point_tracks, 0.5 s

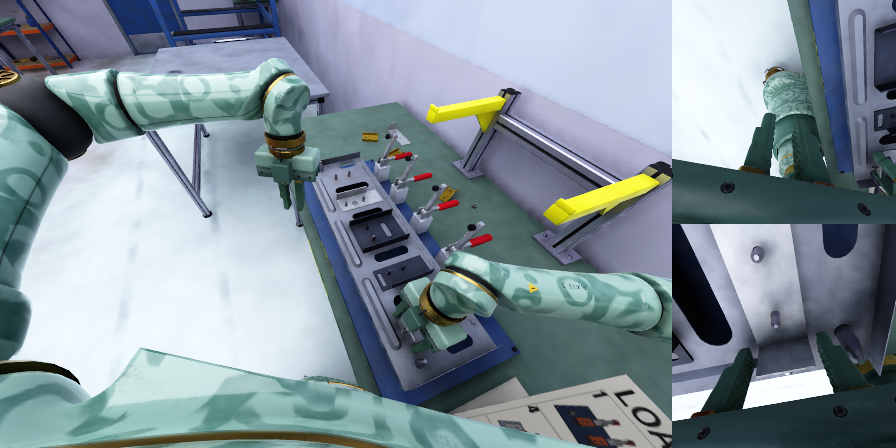R 149 221 466, -18 66 73, 36 73 -58, 62. L -91 -44 486, -2 74 67, 99 13 -11, 18. Base. Head 10 52. Camera 591, 0 -62 -79
0: (435.8, 306.5, 0.379)
1: (396.5, 310.3, 0.490)
2: (417.9, 349.9, 0.442)
10: (286.2, 149.3, 0.405)
11: (301.6, 203.6, 0.484)
12: (284.5, 201.5, 0.488)
base: (0.000, 0.000, 0.000)
head: (0.175, 0.907)

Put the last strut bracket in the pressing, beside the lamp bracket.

0: (474.5, 279.9, 0.336)
1: (421.7, 290.8, 0.447)
2: (448.5, 332.3, 0.399)
10: (285.7, 145.5, 0.400)
11: (301.2, 201.1, 0.478)
12: (283.9, 199.0, 0.482)
